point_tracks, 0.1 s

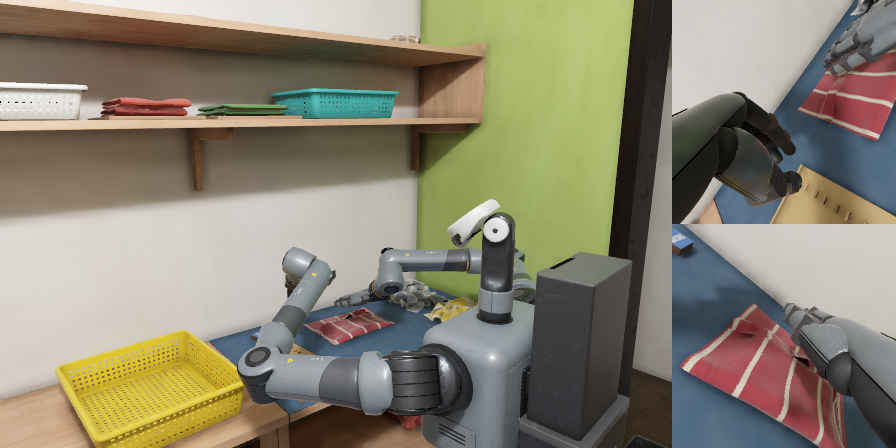R 69 310 1528, -8 94 34, -58 -32 75, 28, tips 58 103 74, 33 143 96, 6 152 102, -22 144 97. L -97 257 1401, 0 96 28, 14 28 -95, 19, tips 17 -29 124, 25 -64 125, 6 -64 124, -14 -64 121. Base. Camera 663, -2 -98 -20
0: (360.3, 286.8, 1.488)
1: (361.3, 324.1, 1.511)
2: (352.0, 317.1, 1.546)
3: (0.058, 0.103, 0.074)
4: (0.033, 0.143, 0.096)
5: (0.006, 0.152, 0.102)
6: (-0.022, 0.144, 0.097)
10: (301.1, 272.9, 1.367)
11: (302.3, 314.3, 1.382)
12: (301.3, 308.3, 1.419)
13: (0.017, -0.029, 0.124)
14: (0.025, -0.064, 0.125)
15: (0.006, -0.064, 0.124)
16: (-0.014, -0.064, 0.121)
base: (0.000, 0.000, 0.000)

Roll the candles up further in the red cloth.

0: (356.2, 280.0, 1.519)
1: (359.0, 317.4, 1.535)
2: (349.8, 311.5, 1.572)
5: (0.006, 0.153, 0.102)
6: (-0.022, 0.144, 0.098)
10: (301.1, 272.8, 1.367)
11: (302.3, 314.2, 1.382)
12: (301.3, 308.2, 1.419)
13: (0.017, -0.029, 0.123)
14: (0.025, -0.065, 0.125)
